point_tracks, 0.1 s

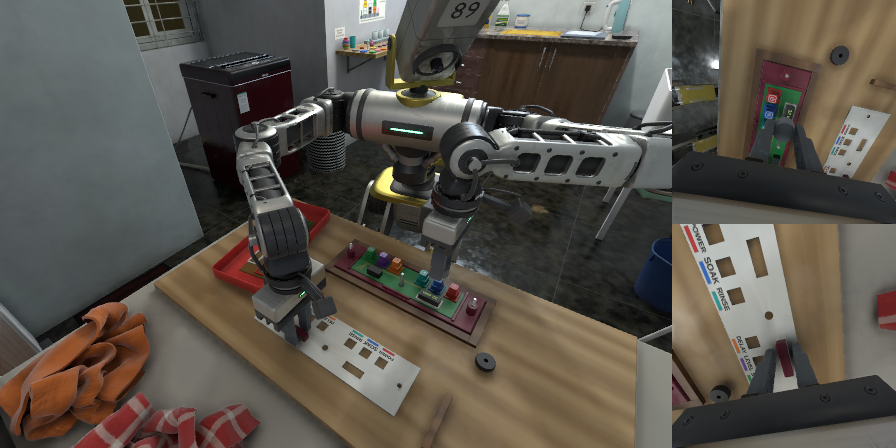R -64 179 556, 3 81 59, -60 49 -63, 24. L 178 71 556, 3 80 60, -60 49 -63, 27. Base. Camera 508, -3 -80 -60
0: (288.7, 278.7, 0.485)
1: (305.6, 319.8, 0.570)
2: (288.1, 338.0, 0.542)
10: (453.3, 205.9, 0.484)
11: (434.5, 273.2, 0.541)
12: (445.6, 257.1, 0.571)
base: (0.000, 0.000, 0.000)

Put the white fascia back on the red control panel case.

0: (288.6, 279.0, 0.485)
1: (305.5, 320.0, 0.570)
2: (288.0, 338.2, 0.542)
10: (453.4, 205.9, 0.484)
11: (437.2, 269.5, 0.547)
12: (443.2, 260.6, 0.564)
